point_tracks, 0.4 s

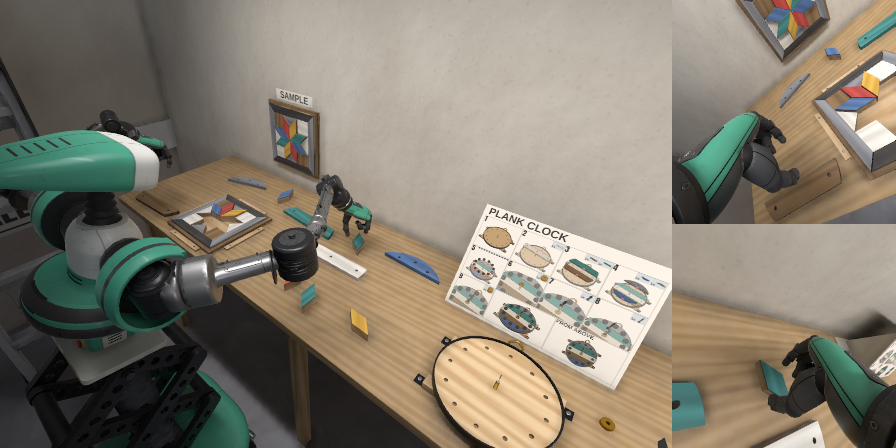R 72 26 1197, -2 82 57, 95 -15 26, 32, tips 15 14 124, 15 79 126, 6 43 74, -10 40 66, -22 39 60. L -647 -208 1295, -1 82 57, -64 43 -63, 28, tips 15 -17 124, 15 -77 126, 6 -43 74, -10 -40 66, -22 -39 59. Base. Camera 764, 2 -82 -57
0: (358.2, 200.3, 1.129)
1: (348.9, 231.8, 1.190)
2: (363.2, 229.4, 1.203)
3: (0.015, 0.014, 0.124)
4: (0.015, 0.079, 0.126)
5: (0.006, 0.043, 0.074)
6: (-0.010, 0.040, 0.066)
7: (-0.022, 0.039, 0.060)
10: (150.2, 135.1, 1.226)
11: (153.2, 168.7, 1.280)
12: (165.8, 164.3, 1.310)
13: (0.015, -0.017, 0.124)
14: (0.015, -0.077, 0.126)
15: (0.006, -0.043, 0.074)
16: (-0.010, -0.040, 0.066)
17: (-0.022, -0.039, 0.059)
base: (0.000, 0.000, 0.000)

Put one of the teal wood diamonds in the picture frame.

0: (360.9, 200.8, 1.128)
1: (351.6, 232.4, 1.189)
2: (366.2, 230.2, 1.201)
5: (0.006, 0.043, 0.075)
7: (-0.021, 0.039, 0.060)
10: (150.2, 135.2, 1.226)
11: (153.1, 168.7, 1.280)
12: (165.8, 164.4, 1.311)
16: (-0.010, -0.041, 0.066)
17: (-0.021, -0.039, 0.060)
